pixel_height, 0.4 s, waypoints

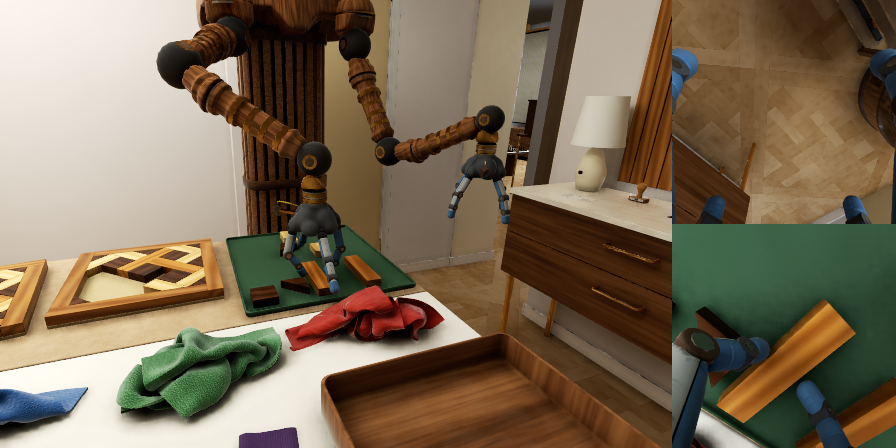R -49 427 901, 0 100 0, 94 0 35, 45, tips 0 -33 179, 144 0 159, 0 32 179, -145 0 159. L 465 349 1193, 0 100 0, -90 0 -43, 195, tips 0 110 179, 110 0 179, 0 -110 179, -110 0 179. Base. Camera 466, 0 32 95, 100 -1 0

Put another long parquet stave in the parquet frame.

R314270032500499500500t500500500i501500499m500500500r499500500 L477208117500500500500 B500500500
